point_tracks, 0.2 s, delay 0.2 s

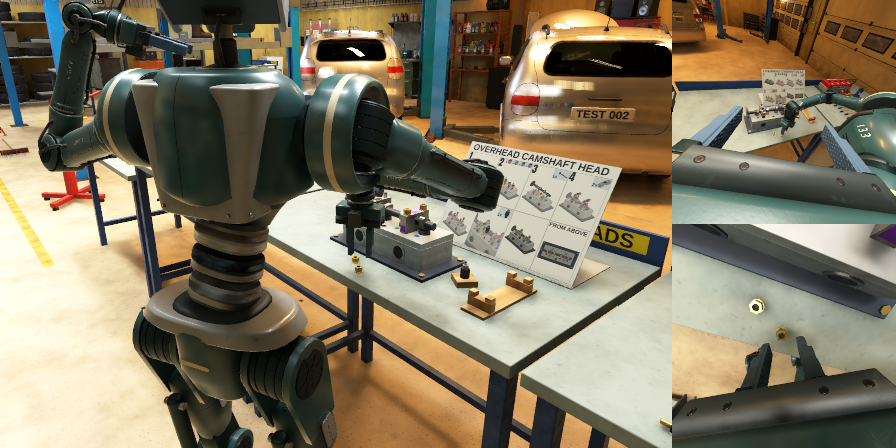R 59 66 1244, 1 94 35, 94 12 -33, 35. L -329 -380 1094, 94 23 26, 17 34 -92, 110. Base. Camera 554, -1 -94 -35
0: (359.3, 203.6, 1.202)
1: (348.3, 248.4, 1.253)
2: (369.6, 251.4, 1.234)
10: (125.4, 29.7, 1.063)
11: (179.7, 48.6, 1.034)
12: (186.3, 47.3, 1.154)
base: (0.000, 0.000, 0.000)

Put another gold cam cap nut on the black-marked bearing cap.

0: (359.0, 206.7, 1.207)
1: (348.1, 251.2, 1.257)
2: (369.4, 254.2, 1.239)
10: (125.4, 29.8, 1.063)
11: (179.7, 48.6, 1.034)
12: (186.3, 47.3, 1.154)
